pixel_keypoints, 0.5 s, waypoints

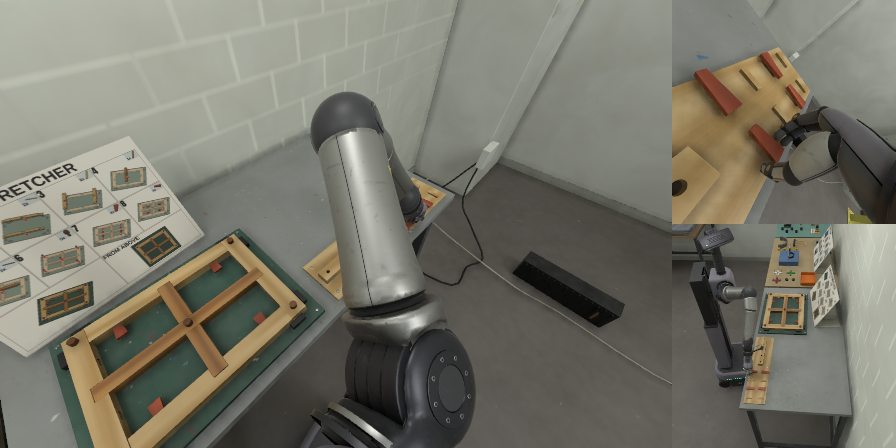R 208 -1 769, 0 67 74, 69 -54 48, 31, tips 12 17 105, 20 61 105, 6 61 106, -8 34 55. Base. Head -56 48. Camera 589, 0 -67 -75

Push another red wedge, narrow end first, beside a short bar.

R579452501566504505574493498t500506500i500496500m500494500r500500499 B500500500
